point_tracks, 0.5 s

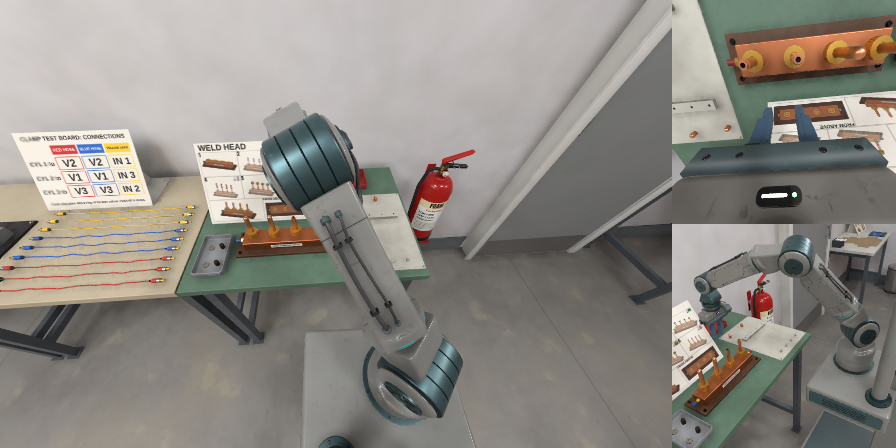R -120 -96 748, 0 65 76, -100 5 -5, 30. Base. Head -2 50. Camera 678, 0 -65 -76
0: (294.4, 163.6, 0.657)
1: (306.7, 193.9, 0.749)
2: (291.7, 194.5, 0.747)
base: (0.000, 0.000, 0.000)
head: (-0.042, 0.866)

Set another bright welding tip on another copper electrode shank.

0: (327.2, 160.0, 0.729)
1: (334.8, 188.0, 0.822)
2: (321.1, 188.6, 0.820)
head: (-0.041, 0.866)
